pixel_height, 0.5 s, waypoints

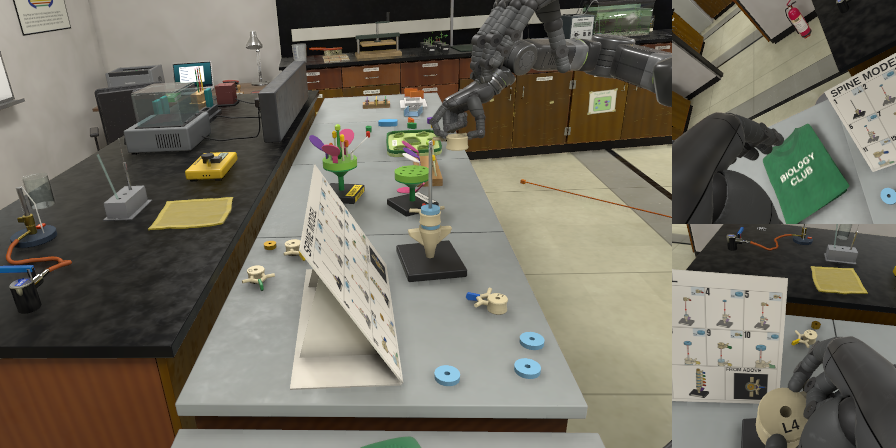R 240 327 1146, -16 86 -48, -95 0 32, 25, tips 17 19 107, 16 74 108, 7 45 63, -10 42 57, -22 41 51. L 234 116 727, 0 100 0, 98 0 18, 96, tips 15 12 123, 21 -106 124, 4 -106 125, -13 -107 122, -28 -104 102. Base. Camera 638, -3 40 91, 100 7 0

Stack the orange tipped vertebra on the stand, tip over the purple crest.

R435122339501522500485t500509498i501491498m500500500r500500500l500500500 L520067521
